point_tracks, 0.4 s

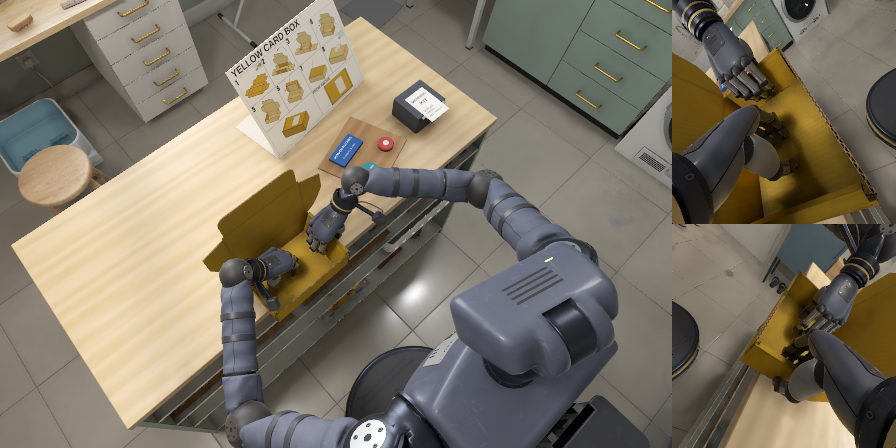R -16 54 1234, 2 43 90, -74 61 -28, 25, tips 16 30 123, 21 70 125, 4 70 125, -13 69 121, -28 69 109. L -138 145 1208, -1 45 89, -72 62 -32, 36, tips 15 -21 125, 21 -73 125, 4 -72 125, -12 -73 122, -27 -75 109. Base. Camera 2025, -1 -44 -90
0: (327.8, 224.2, 1.125)
1: (335.3, 237.8, 1.240)
2: (323.0, 248.2, 1.227)
3: (0.016, 0.030, 0.123)
4: (0.021, 0.070, 0.125)
5: (0.004, 0.070, 0.125)
6: (-0.013, 0.069, 0.121)
7: (-0.028, 0.069, 0.109)
10: (278.7, 260.5, 1.100)
11: (275.3, 284.4, 1.199)
12: (291.2, 270.5, 1.216)
13: (0.015, -0.021, 0.125)
14: (0.021, -0.073, 0.125)
15: (0.004, -0.072, 0.125)
16: (-0.012, -0.073, 0.122)
17: (-0.027, -0.075, 0.109)
base: (0.000, 0.000, 0.000)

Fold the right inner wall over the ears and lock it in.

0: (331.7, 220.4, 1.131)
1: (333.4, 239.0, 1.241)
2: (326.4, 244.7, 1.232)
3: (0.017, 0.042, 0.121)
4: (0.021, 0.058, 0.123)
5: (0.004, 0.064, 0.124)
6: (-0.012, 0.066, 0.122)
7: (-0.028, 0.067, 0.109)
10: (279.8, 262.2, 1.113)
11: (274.6, 287.3, 1.208)
12: (292.2, 272.2, 1.230)
14: (0.022, -0.084, 0.127)
15: (0.004, -0.073, 0.125)
16: (-0.013, -0.073, 0.122)
